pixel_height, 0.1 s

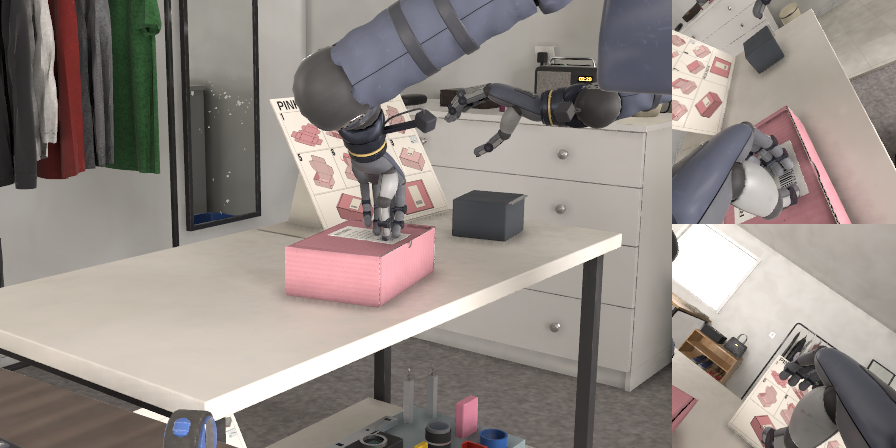R 224 186 1652, -68 67 31, -61 -75 28, 60, tips 15 9 124, 21 84 126, 4 84 125, -13 85 122, -28 87 109. L 85 323 1494, 2 99 -12, -36 -11 -93, 18, tips 15 -29 124, 21 -63 125, 4 -62 124, -13 -65 122, -28 -66 110. Base. Camera 413, 0 21 98, 100 0 0

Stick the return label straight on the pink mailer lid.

R465132226500500500501t500500500i500500500m500500500r500500500l500500500 L388237078497500499510t500500500i501492503m499487505r500499501l500501500 B500500500
